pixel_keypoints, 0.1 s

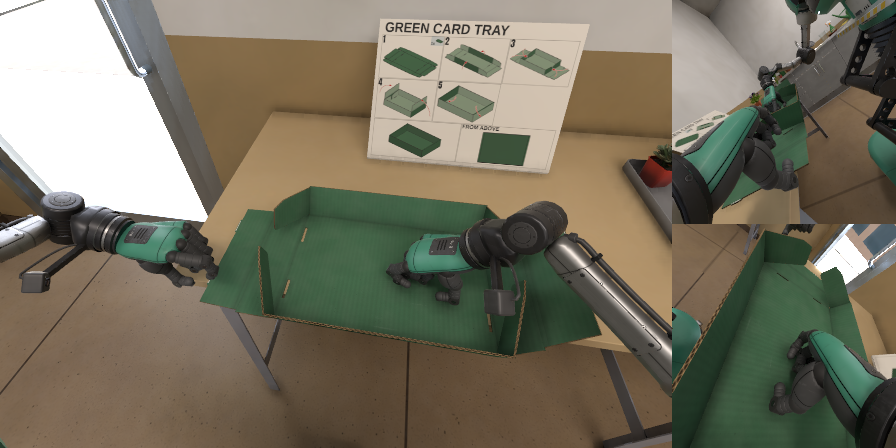R 146 118 541, 7 68 73, -90 -28 35, 26, tips 17 18 107, 17 74 105, 6 43 74, -10 40 66, -22 39 60. L -213 94 519, 56 62 55, -81 27 51, 26, tips 16 -18 107, 16 -75 108, 6 -44 75, -10 -40 66, -21 -39 59. Base. Head 10 40. Camera 1281, -2 -67 -74

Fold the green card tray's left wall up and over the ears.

R591545529599618516569603523t500500500i497515507m499500500r499500500l500500500 L310524523364591522383584518t500500501i500500500m500500500r500500501l500500500 B500500500 E500500
